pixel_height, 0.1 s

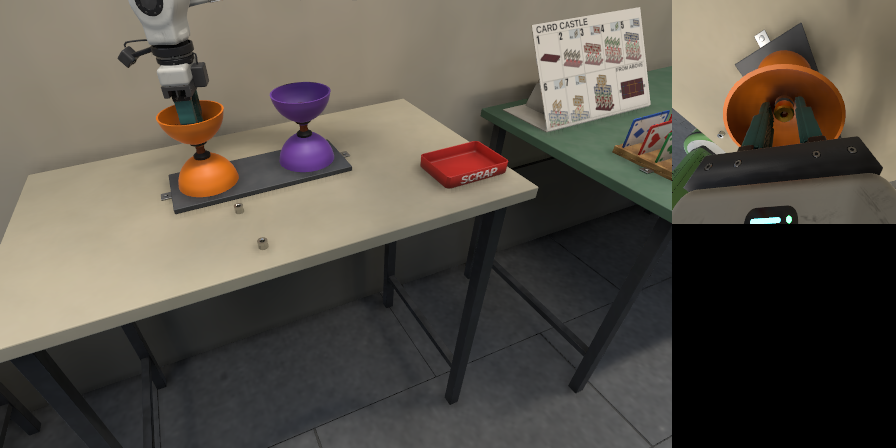R -291 321 746, 0 100 0, -9 0 100, 33. Base. Camera 461, -3 61 79, 100 5 0

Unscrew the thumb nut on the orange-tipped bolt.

R193125140500556500500 B500500500
